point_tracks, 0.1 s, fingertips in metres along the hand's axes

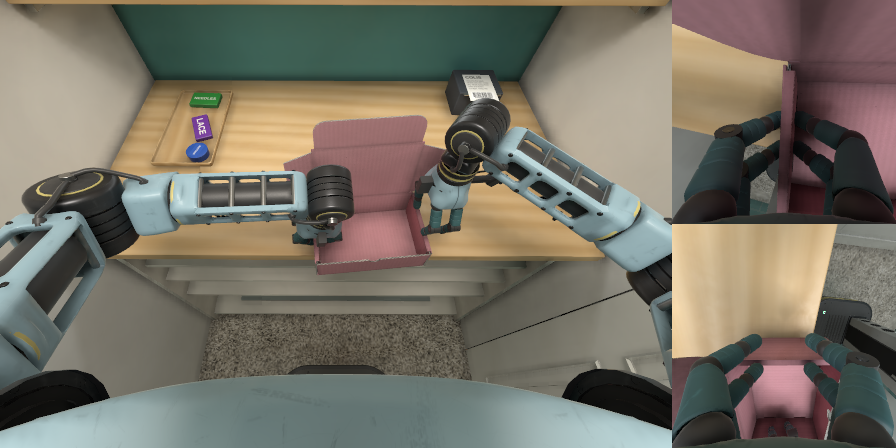R 191 -16 595, -2 51 86, 10 86 -51, 44, tips 18 -30 131, 19 30 131, -19 31 131, -19 -32 131. L -49 20 628, -18 28 94, 98 -4 20, 4, tips 19 16 127, 19 -4 127, -19 -4 127, -19 16 127. Base. Head 0 60. Camera 585, 0 -51 -86
0: (450.3, 177.3, 0.492)
1: (425.3, 202.4, 0.611)
2: (433.7, 229.0, 0.579)
3 thumb: (0.018, -0.030, 0.131)
4 index: (0.019, 0.030, 0.131)
5 middle: (-0.019, 0.031, 0.131)
6 ring: (-0.019, -0.032, 0.131)
10: (319.6, 215.2, 0.514)
11: (317.5, 231.9, 0.630)
12: (306.5, 232.4, 0.625)
13 thumb: (0.019, 0.016, 0.127)
14 index: (0.019, -0.004, 0.127)
15 middle: (-0.019, -0.004, 0.127)
16 ring: (-0.019, 0.016, 0.127)
base: (0.000, 0.000, 0.000)
head: (-0.001, 1.040)

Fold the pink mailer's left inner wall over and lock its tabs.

0: (447.9, 180.9, 0.501)
1: (424.3, 204.9, 0.620)
2: (432.7, 231.4, 0.588)
5 middle: (-0.019, 0.039, 0.133)
6 ring: (-0.019, -0.039, 0.133)
10: (323.8, 215.3, 0.517)
11: (318.5, 232.1, 0.632)
12: (309.1, 232.4, 0.627)
13 thumb: (0.019, 0.005, 0.123)
14 index: (0.019, 0.018, 0.112)
15 middle: (-0.019, 0.018, 0.112)
16 ring: (-0.019, 0.004, 0.123)
